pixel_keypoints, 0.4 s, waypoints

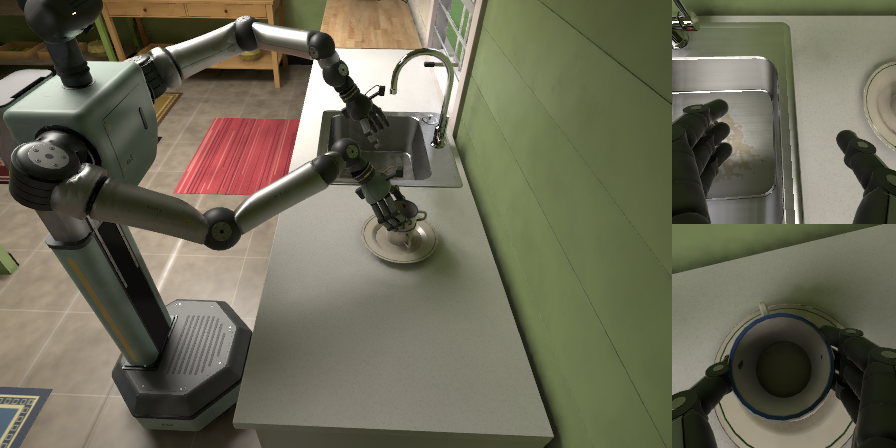R 180 -27 1098, 67 65 36, -24 65 -72, 73, tips 0 -48 145, 23 39 147, 0 43 147, -23 41 147. L 135 -281 1263, 58 66 47, -16 66 -73, 101, tips 0 60 145, 23 -59 147, 0 -59 147, -23 -58 147. Camera 815, 0 -74 -67

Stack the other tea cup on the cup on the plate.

R537439500566467503562502497t500497500i500503500m500502500r500503500 L520321500540382497543351503t500501500i500500500m500500499r500499500
